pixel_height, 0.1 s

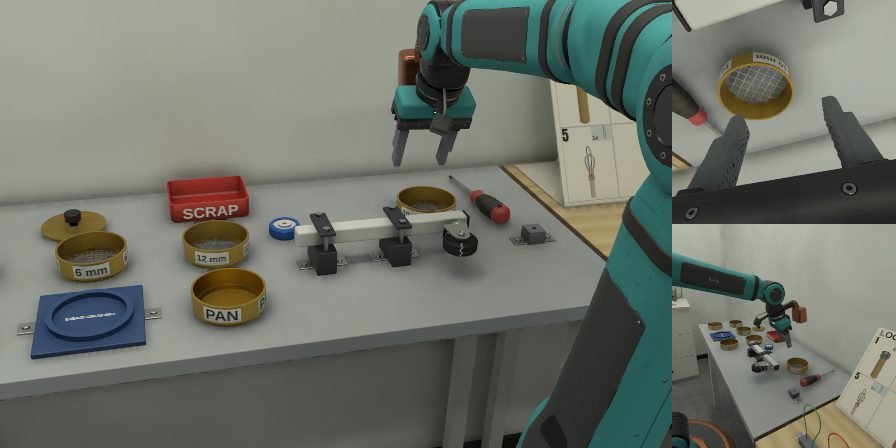R 141 443 1092, -10 94 34, -98 -4 -20, 62. Camera 576, 1 46 89, 100 -2 0

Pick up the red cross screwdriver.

R458165114513494501500
